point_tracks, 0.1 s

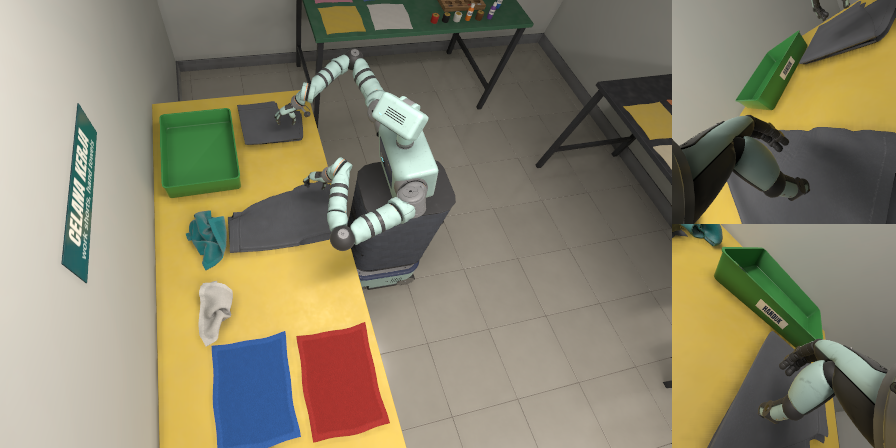R -233 -474 1861, -9 49 87, -100 -2 -9, 50, tips 13 8 105, 17 71 105, 3 71 105. L -87 -163 1700, -10 48 87, 96 27 -4, 50, tips 12 -8 104, 17 -71 106, 4 -70 105. Base. Camera 1532, 9 -49 -87
0: (284.7, 102.5, 1.757)
1: (292.7, 122.1, 1.864)
2: (277.7, 121.5, 1.858)
3: (0.013, 0.008, 0.105)
4: (0.017, 0.071, 0.105)
5: (0.003, 0.071, 0.105)
10: (316.2, 167.9, 1.596)
11: (322.6, 187.0, 1.699)
12: (306.8, 182.7, 1.702)
13: (0.012, -0.008, 0.104)
14: (0.017, -0.071, 0.106)
15: (0.004, -0.070, 0.105)
base: (0.000, 0.000, 0.000)

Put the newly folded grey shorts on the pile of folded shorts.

0: (284.7, 102.6, 1.757)
1: (292.7, 122.1, 1.864)
2: (277.8, 121.5, 1.858)
4: (0.017, 0.070, 0.105)
10: (312.5, 175.0, 1.580)
11: (319.4, 193.3, 1.684)
12: (303.1, 190.3, 1.684)
13: (0.013, -0.008, 0.104)
